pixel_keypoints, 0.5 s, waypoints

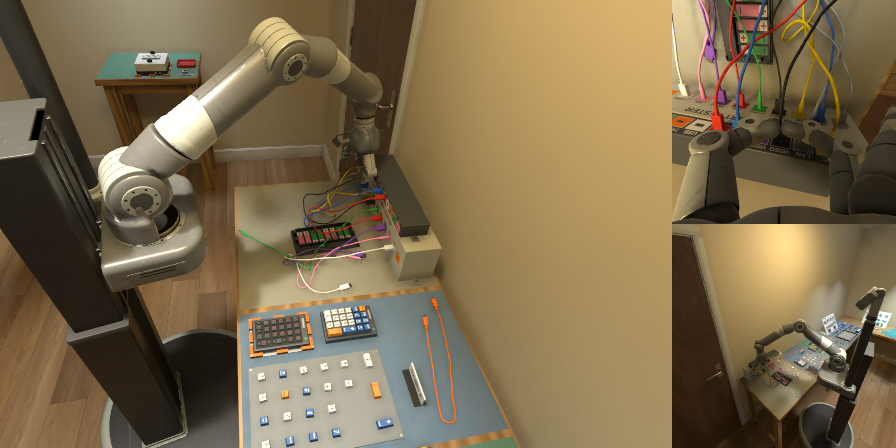R 94 -157 1295, 5 80 59, -27 -56 78, 0, tips 0 -16 158, 30 127 155, 0 7 160, -30 126 155. Base. Camera 1716, 7 -73 -68

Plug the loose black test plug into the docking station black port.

R533376503534429503532424503t500505499i500500500m500496498r500500500 B501500499
